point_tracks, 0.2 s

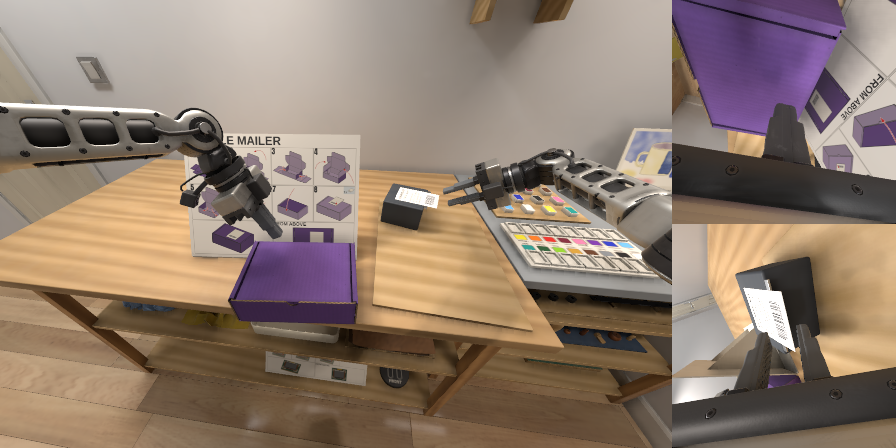R 310 -75 609, -76 22 61, 50 80 33, 27. L -123 15 453, 43 72 54, 5 -62 78, 0. Base. Head -8 38. Camera 424, 0 -79 -62
0: (503.5, 180.4, 0.536)
1: (446.6, 188.0, 0.602)
2: (452.4, 202.6, 0.617)
10: (233.9, 181.3, 0.388)
11: (275.2, 227.2, 0.461)
12: (272.6, 233.6, 0.446)
base: (0.000, 0.000, 0.000)
head: (-0.140, 0.665)

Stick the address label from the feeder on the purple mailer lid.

0: (503.5, 180.3, 0.535)
1: (446.6, 187.9, 0.601)
2: (452.4, 202.5, 0.617)
10: (233.9, 181.4, 0.387)
11: (275.1, 227.1, 0.461)
12: (272.5, 233.7, 0.445)
head: (-0.138, 0.663)
